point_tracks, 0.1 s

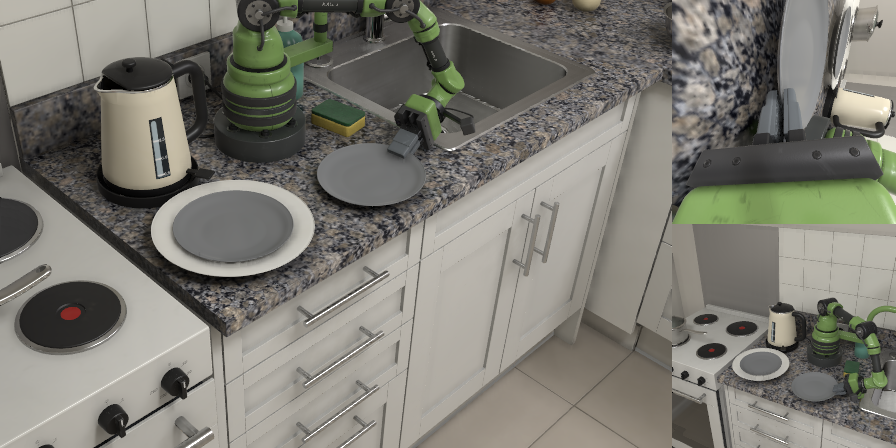R 120 -137 1660, -55 78 -31, -25 -50 -83, 5. Camera 886, 3 -81 -59
0: (431.5, 104.2, 1.696)
1: (399.9, 154.5, 1.670)
2: (397.3, 146.9, 1.650)

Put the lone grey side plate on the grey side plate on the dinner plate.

0: (431.6, 101.0, 1.690)
1: (399.6, 150.7, 1.662)
2: (397.6, 144.6, 1.645)
